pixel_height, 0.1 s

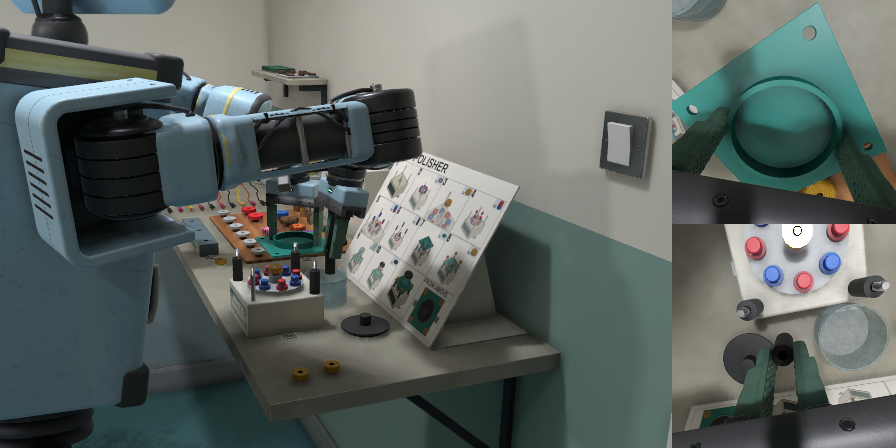R -2 397 1249, -16 99 -6, -39 0 92, 17. L -82 441 1473, 0 100 0, -91 0 41, 92. Base. Camera 529, 0 27 96, 100 -1 0

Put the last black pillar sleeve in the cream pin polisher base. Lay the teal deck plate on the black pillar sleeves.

R314232167500489500496 L294236089500500500495
